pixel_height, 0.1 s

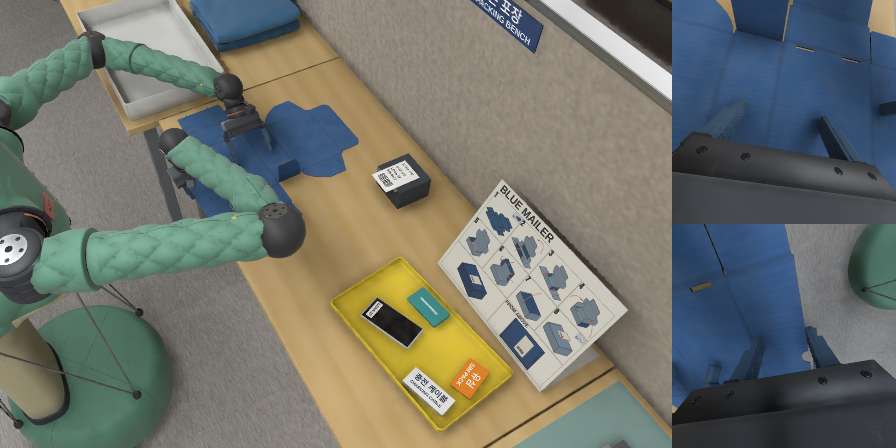R -380 1410 1207, 17 98 10, -84 19 -51, 58. L -238 1403 1343, 33 76 -57, -87 0 -50, 100. Base. Camera 1421, 1 79 61, 100 -1 0

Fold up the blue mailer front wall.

R201185021505500493499 L252156008501500501501 B500500500
